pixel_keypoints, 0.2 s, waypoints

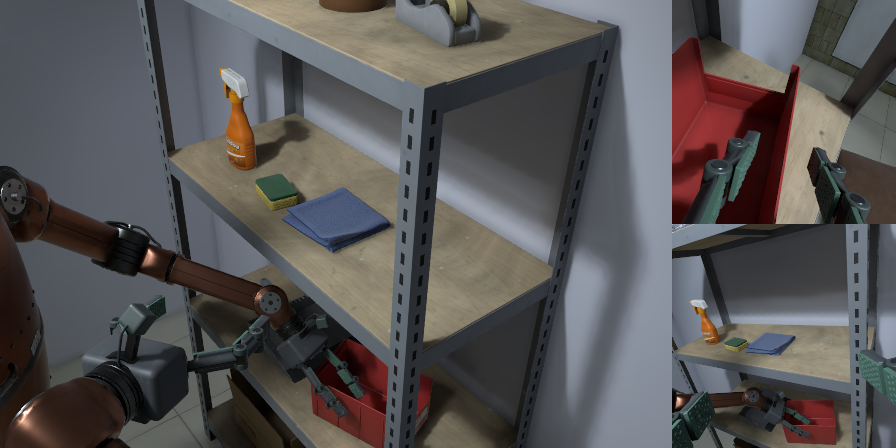R -153 112 876, 38 -32 87, 93 13 -36, 138. L 24 377 1527, 63 78 -1, -58 46 -67, 55. Camera 1842, 0 -83 -55

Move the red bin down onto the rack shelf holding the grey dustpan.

R319702500 L448678466472763464495727468
